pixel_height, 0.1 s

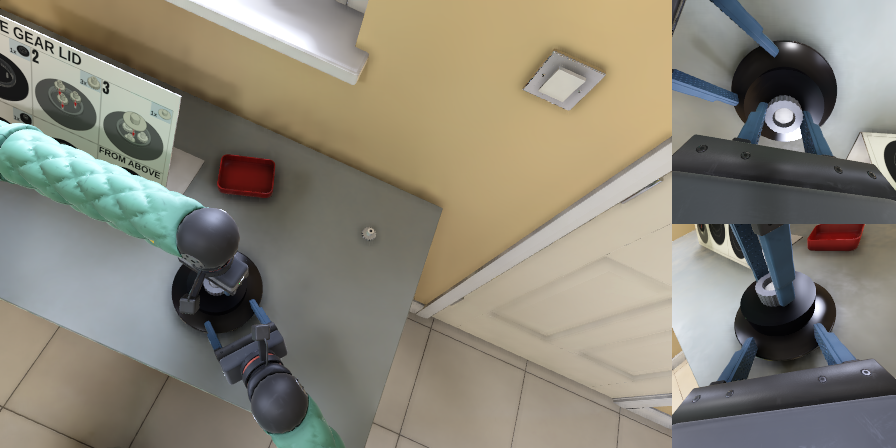R -35 870 193, -43 52 74, 87 0 50, 80. L -69 836 253, 0 100 0, -86 0 50, 46. Camera 905, 17 89 42, 98 -18 0

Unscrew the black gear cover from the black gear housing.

R232318025497500499500 L216280068500477500490
